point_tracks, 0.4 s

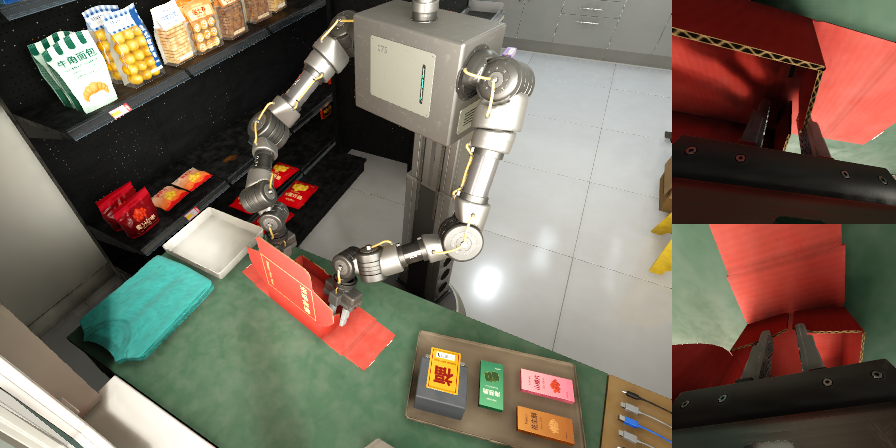R -178 142 1313, 2 79 62, 68 -46 57, 29. L 5 283 1217, -15 85 50, 73 43 -52, 34. Base. Camera 1073, -6 -72 -69
0: (276.6, 238.5, 1.239)
1: (274.8, 270.5, 1.299)
2: (286.2, 262.6, 1.327)
10: (343.1, 285.8, 1.157)
11: (343.4, 321.4, 1.203)
12: (330.3, 311.5, 1.231)
base: (0.000, 0.000, 0.000)

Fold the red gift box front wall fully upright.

0: (276.5, 240.1, 1.242)
1: (274.7, 271.8, 1.303)
2: (286.3, 263.8, 1.331)
10: (342.5, 288.6, 1.163)
11: (342.8, 323.9, 1.209)
12: (329.7, 314.1, 1.237)
